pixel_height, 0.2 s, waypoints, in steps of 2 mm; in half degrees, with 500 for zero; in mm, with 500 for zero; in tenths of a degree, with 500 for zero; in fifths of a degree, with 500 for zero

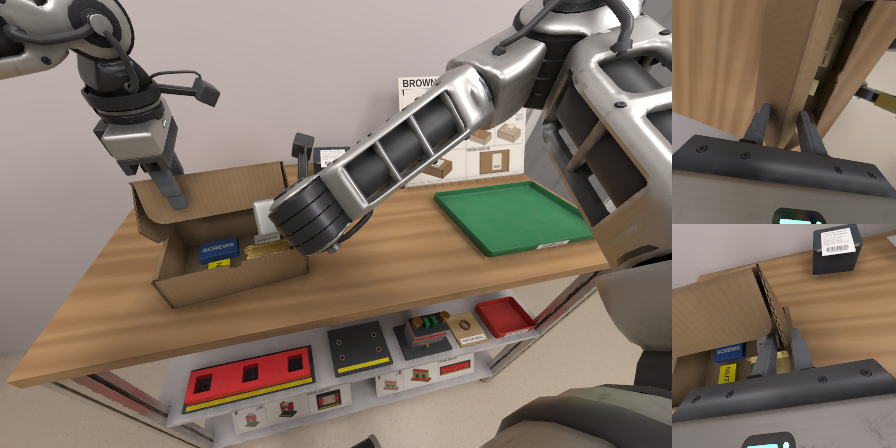R -81 259 348, -27 55 79, 95 1 31, 20. L -245 203 321, -5 99 13, 32 14 -94, 38. Base. Head -22 40. Camera 1233, 0 64 77, 100 0 0

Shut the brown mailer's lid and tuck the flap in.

R296222481487500495500 L179191514500501500499 B500500500 E500500
